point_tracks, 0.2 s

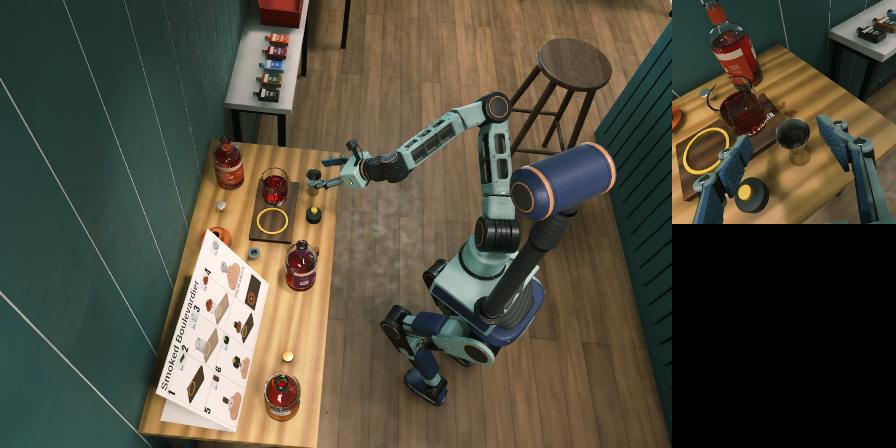R -48 -155 1714, -74 0 67, 46 -74 50, 85. Base. Camera 2330, 7 -54 -84
0: (348.8, 170.0, 1.633)
1: (311.2, 184.4, 1.688)
2: (327.2, 160.9, 1.740)
base: (0.000, 0.000, 0.000)

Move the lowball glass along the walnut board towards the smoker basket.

0: (333.2, 162.5, 1.600)
1: (296.9, 185.4, 1.655)
2: (316.0, 155.6, 1.720)
